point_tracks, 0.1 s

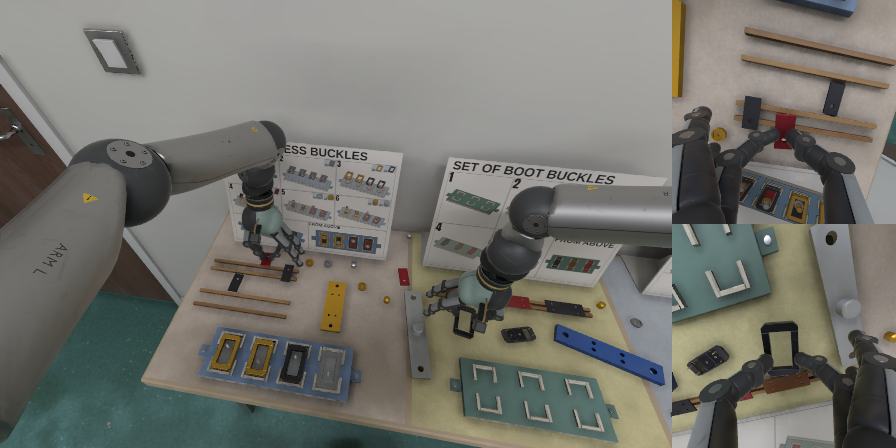R 280 194 689, -1 65 76, -94 -27 22, 23, tips 0 -21 144, 23 78 145, 0 20 146, -23 80 144. L -172 75 795, -3 81 59, -100 -6 2, 6, tips 0 11 145, 23 -85 142, 0 -13 147, -23 -83 143. Base. Head -3 49. Camera 711, 0 -66 -75
0: (485.9, 285.0, 0.598)
1: (475.8, 316.5, 0.684)
2: (455.1, 309.9, 0.694)
3: (0.000, -0.021, 0.144)
4: (0.023, 0.078, 0.145)
5: (0.000, 0.020, 0.146)
6: (-0.023, 0.080, 0.144)
10: (260.8, 213.3, 0.725)
11: (260.5, 253.0, 0.795)
12: (270.8, 253.6, 0.795)
13: (0.000, 0.011, 0.145)
14: (0.023, -0.085, 0.142)
15: (0.000, -0.013, 0.147)
16: (-0.023, -0.083, 0.143)
base: (0.000, 0.000, 0.000)
head: (-0.052, 0.848)

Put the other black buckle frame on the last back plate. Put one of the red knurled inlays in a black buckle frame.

0: (471.3, 285.9, 0.581)
1: (459.3, 316.8, 0.669)
2: (445.3, 312.6, 0.674)
3: (0.000, -0.013, 0.141)
5: (0.000, 0.006, 0.141)
6: (-0.023, 0.079, 0.145)
10: (253.1, 215.9, 0.694)
11: (255.3, 256.9, 0.766)
12: (263.8, 256.8, 0.766)
13: (0.000, 0.001, 0.140)
14: (0.023, -0.082, 0.144)
15: (0.000, 0.004, 0.139)
16: (-0.023, -0.082, 0.143)
